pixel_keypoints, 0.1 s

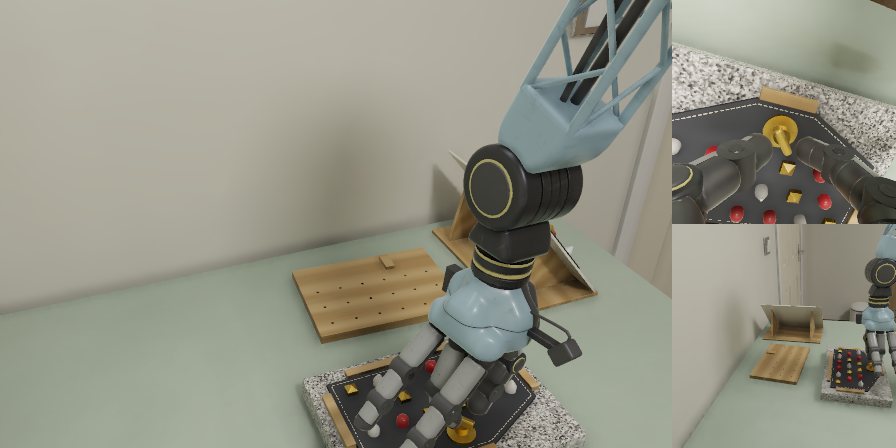R 149 206 732, -10 88 46, -81 20 -55, 17, tips 0 -21 176, 30 122 159, 0 19 178, -30 124 157. Camera 640, 0 -86 -52

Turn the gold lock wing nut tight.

R645645512633764510622786505t500503500i500502498m500496500r500500500
